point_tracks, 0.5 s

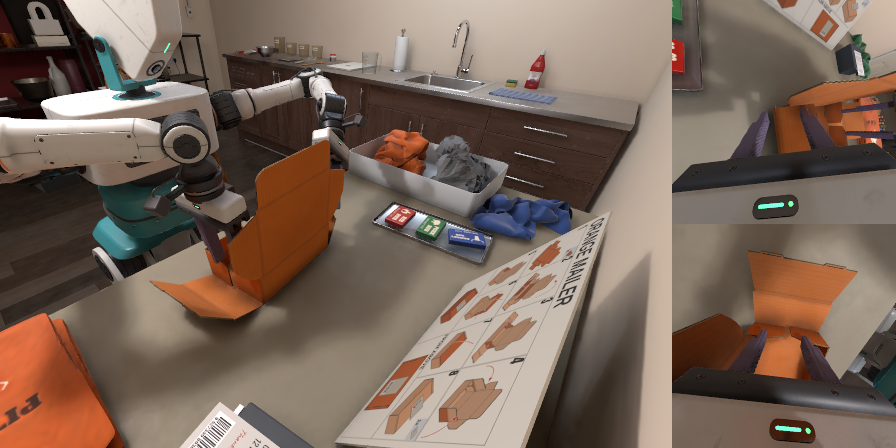R -206 75 607, 4 77 63, -85 -31 43, 64. L -15 -56 769, -2 98 -17, -40 -17 -90, 58. Base. Camera 495, 2 -82 -57
0: (212.9, 213.0, 0.531)
1: (245.8, 269.3, 0.589)
2: (215.9, 253.7, 0.625)
10: (330.3, 155.2, 0.790)
11: (322.3, 196.9, 0.734)
12: (335.4, 204.1, 0.804)
base: (0.000, 0.000, 0.000)

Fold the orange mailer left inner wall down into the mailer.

0: (214.1, 217.0, 0.535)
1: (246.4, 272.4, 0.593)
2: (216.6, 256.6, 0.629)
10: (312.8, 168.2, 0.759)
11: (308.6, 214.8, 0.711)
12: (324.5, 217.5, 0.780)
